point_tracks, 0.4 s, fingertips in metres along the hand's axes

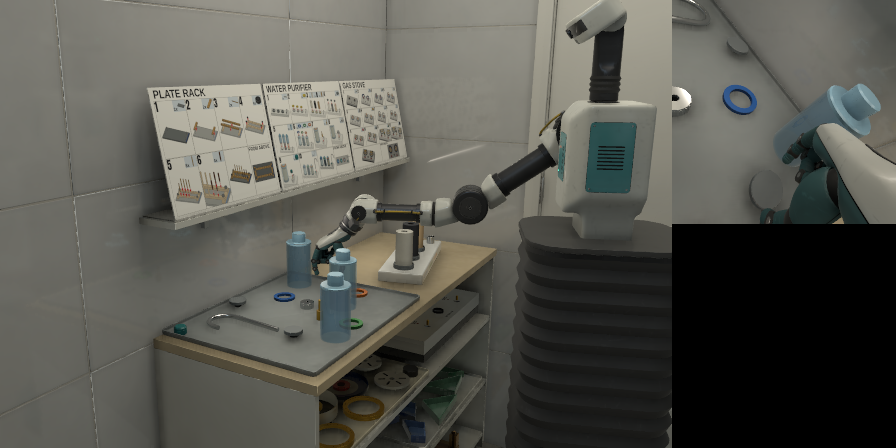R -22 142 1941, 0 97 23, -99 -3 15, 37, tips 15 11 124, 15 83 125, 6 44 74, -10 41 66, -21 39 59. Base. Camera 654, 0 -97 -24
0: (327.5, 231.5, 1.913)
1: (337.0, 270.7, 1.937)
2: (318.4, 269.9, 1.945)
3 thumb: (0.015, 0.011, 0.124)
4 index: (0.015, 0.083, 0.125)
5 middle: (0.006, 0.044, 0.074)
6 ring: (-0.010, 0.041, 0.066)
7 little: (-0.021, 0.039, 0.059)
base: (0.000, 0.000, 0.000)

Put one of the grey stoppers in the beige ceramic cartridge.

0: (327.3, 237.3, 1.918)
1: (336.9, 276.4, 1.942)
2: (318.2, 275.5, 1.950)
5 middle: (0.006, 0.043, 0.074)
